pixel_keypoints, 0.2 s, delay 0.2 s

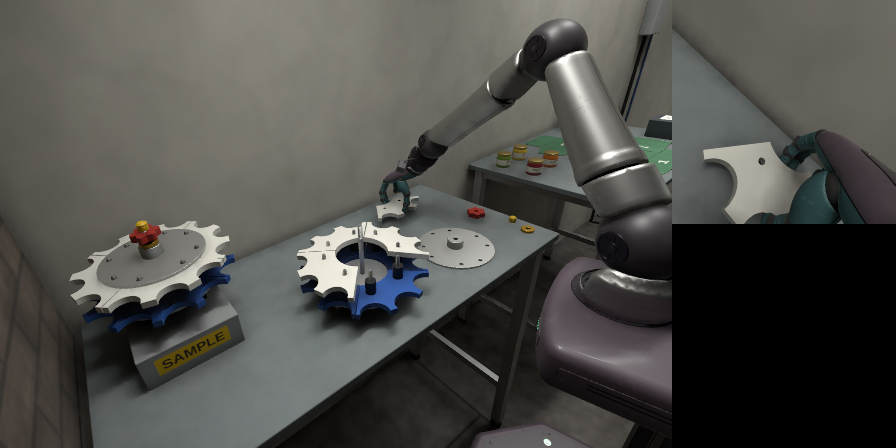R 185 -60 1102, 8 87 48, -69 -30 66, 57, tips 15 11 124, 23 83 126, 6 83 125, -10 41 58, -21 40 53. Base. Camera 1374, -8 -87 -48

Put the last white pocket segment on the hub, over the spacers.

R558364434566429441549422435t501527495i499488499m499485497r500500498l500501499
